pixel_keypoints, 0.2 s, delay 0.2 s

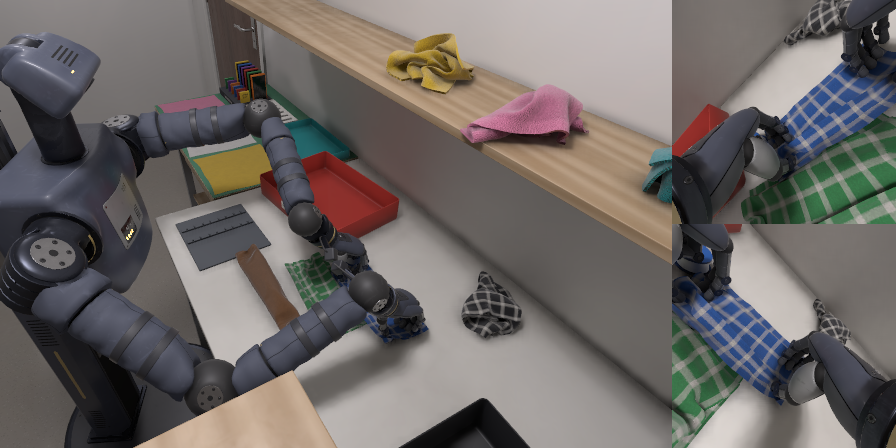R 125 224 963, -2 78 62, 75 -40 52, 27, tips 15 26 125, 21 68 125, 4 68 125, -13 69 121, -28 71 109. L 33 127 1083, -1 79 62, -92 24 -32, 22, tips 15 -29 124, 24 -65 125, 7 -66 125, -10 -40 62, -21 -39 56. Base. Camera 1588, 1 -78 -62

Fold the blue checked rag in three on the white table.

R562587490550651493562636489t499500500i500500500m500501500r501500501l500500500 L514513491504572490522564492t500500500i500500500m500500500r500500502l500500502 B500500500
